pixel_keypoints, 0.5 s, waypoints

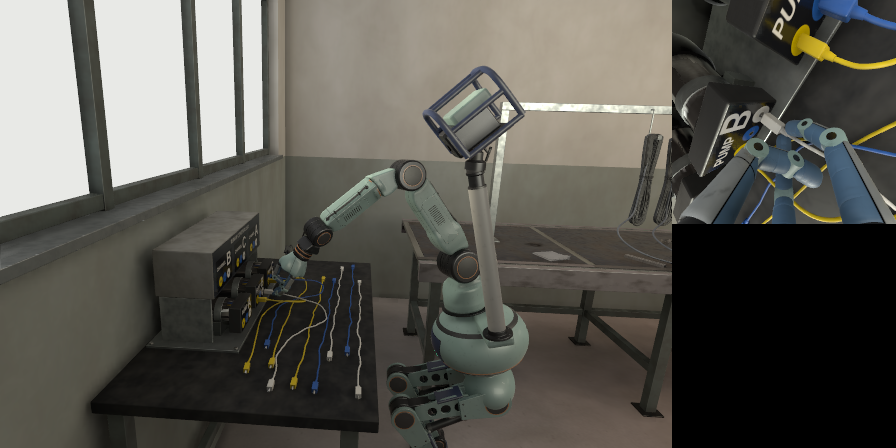R -204 221 1385, -58 78 22, 81 58 8, 18, tips 0 29 102, 10 5 146, -10 5 146. Base. Camera 599, 3 -97 -24

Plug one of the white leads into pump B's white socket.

R459556500435593500442601500t500500500i480492491m521491489 B500500500
